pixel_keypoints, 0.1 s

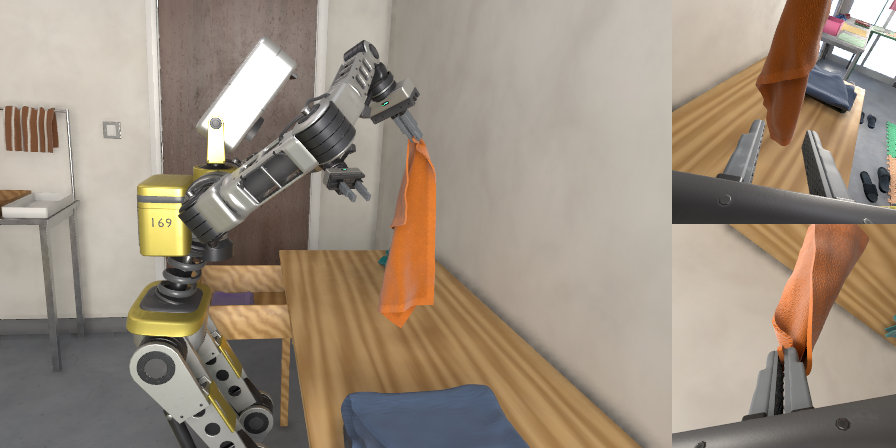R 179 -201 1147, 60 70 39, -71 24 66, 4. L 67 -77 1413, 45 58 -68, -86 8 -50, 37. Base. Camera 1363, 5 -97 -24

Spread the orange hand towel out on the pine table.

R549303501581365502575368499 L502426499514460499531458499 B500500500
